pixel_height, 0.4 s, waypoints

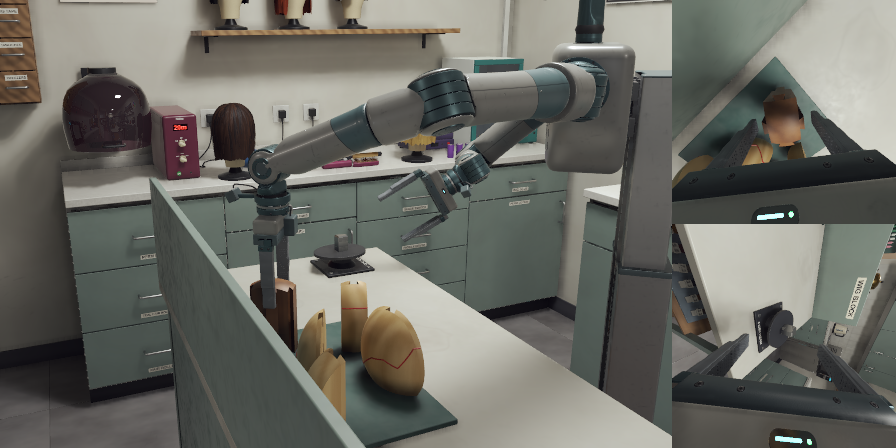R 158 495 1751, -86 50 -12, -50 -86 -7, 128. L -124 498 1226, 1 100 0, 17 0 99, 99. Base. Camera 635, 0 28 96, 100 1 0

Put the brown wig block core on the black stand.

R394217140500500500500 L276307101500500501500 B500500500
